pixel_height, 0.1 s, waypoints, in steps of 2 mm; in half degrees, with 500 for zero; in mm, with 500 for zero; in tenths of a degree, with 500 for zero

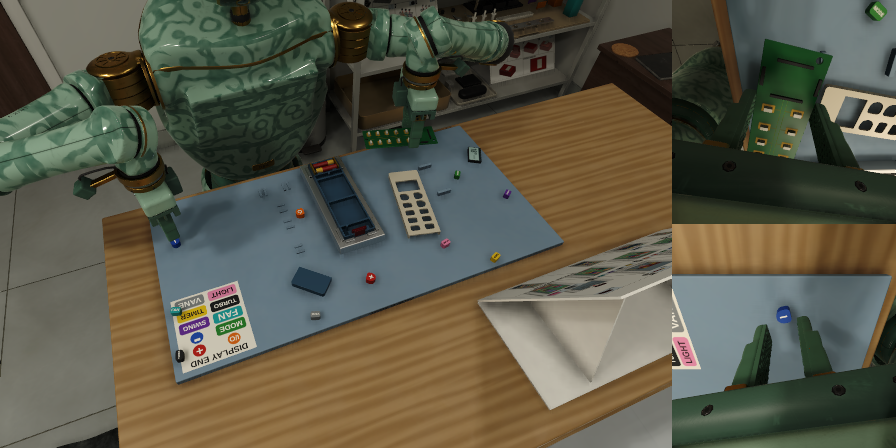R -293 604 479, 0 100 0, -57 0 82, 26. L 158 584 718, 0 100 1, 11 1 -99, 53. Base. Camera 1468, 0 78 63, 100 0 0

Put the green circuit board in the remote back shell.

R167226432500499500500 L379161442499583500490 B500500500
